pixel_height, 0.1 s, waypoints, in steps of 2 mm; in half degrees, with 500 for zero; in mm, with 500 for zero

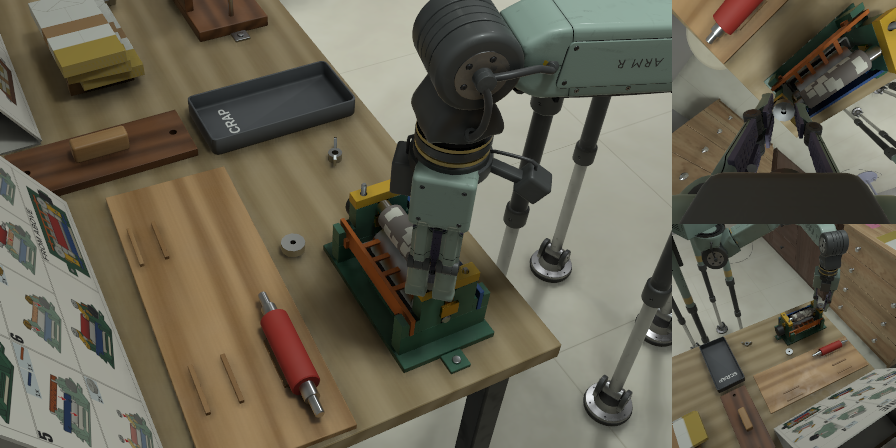R 107 612 539, 0 100 0, 23 0 97, 27. Camera 1514, 2 72 70, 100 -2 0

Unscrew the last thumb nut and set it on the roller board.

R432266451500575500508
